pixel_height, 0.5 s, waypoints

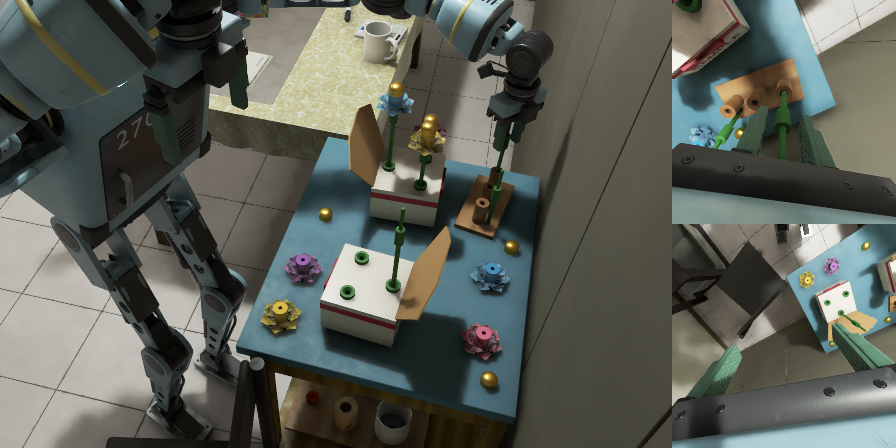R -145 496 602, 0 100 0, 54 0 84, 110. L 370 900 1049, 0 100 -2, 85 1 53, 38. Base. Camera 1055, 1 74 67, 100 -1 0

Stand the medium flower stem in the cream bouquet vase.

R206124559500500500500 L506140155501500500474 B500500500
